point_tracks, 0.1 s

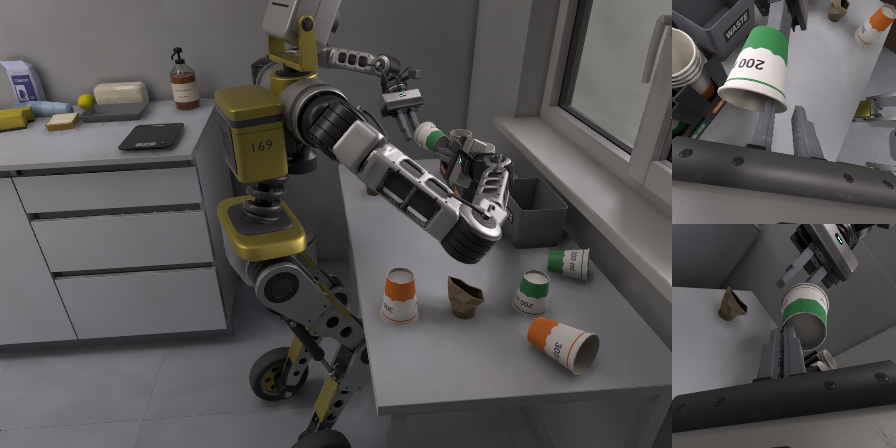R 265 -181 1260, -45 -33 83, 37 -92 -17, 3. L 205 -238 1315, 31 93 -20, -91 24 -34, 20. Base. Camera 1431, -4 -86 -51
0: (470.6, 163.1, 1.160)
1: (437.0, 156.3, 1.262)
2: (440.6, 147.9, 1.258)
10: (396.5, 94.4, 1.339)
11: (405.1, 135.2, 1.309)
12: (418.1, 132.6, 1.322)
base: (0.000, 0.000, 0.000)

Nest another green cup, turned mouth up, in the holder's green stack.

0: (470.6, 163.1, 1.160)
1: (437.2, 155.8, 1.261)
2: (440.4, 148.5, 1.258)
10: (396.9, 95.2, 1.338)
11: (405.6, 136.1, 1.308)
12: (418.6, 133.4, 1.321)
